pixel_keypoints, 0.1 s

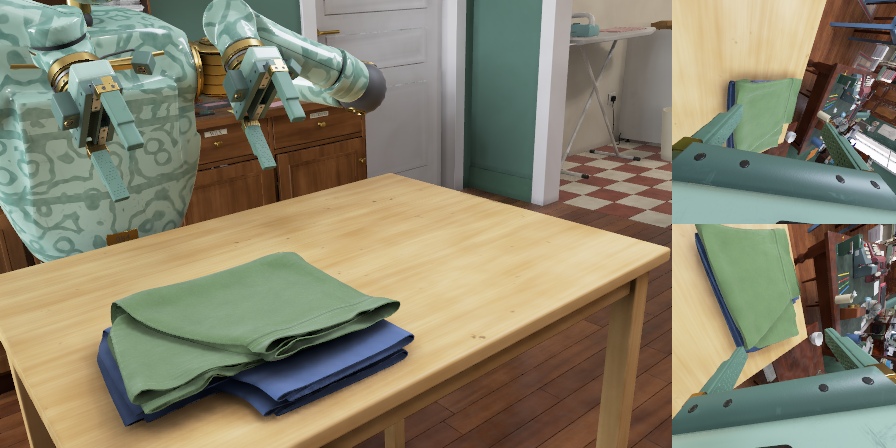R -257 -69 772, 50 83 -24, 39 -47 -79, 109. L -79 -121 898, 39 87 -31, 40 -47 -79, 109. Base. Camera 406, -5 -94 -34

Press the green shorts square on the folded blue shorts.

R238286521268439526282361527 L406260520450323527420395526 B500500500
